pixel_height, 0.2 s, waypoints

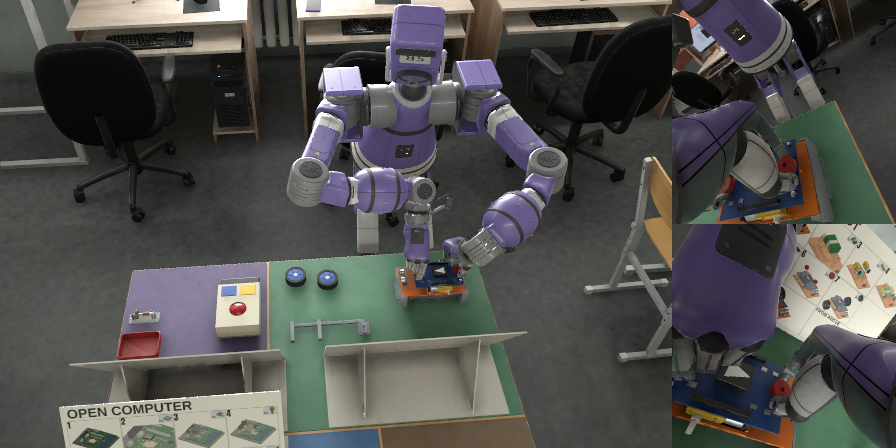R 209 1283 1119, 0 100 0, -9 0 -100, 9, tips 16 29 124, 16 63 126, 7 45 63, -10 43 55. L 313 1284 1127, 0 100 0, 32 0 -95, 10, tips 15 -30 124, 15 -64 126, 7 -45 62, -10 -43 56. Base. Camera 1363, -1 70 71, 100 1 0

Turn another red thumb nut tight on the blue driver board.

R418271080500444500502t499498500i500501500m500500500r500499501 L457268079500444500502t501502500i500499499m500500500r500500500 B500500500
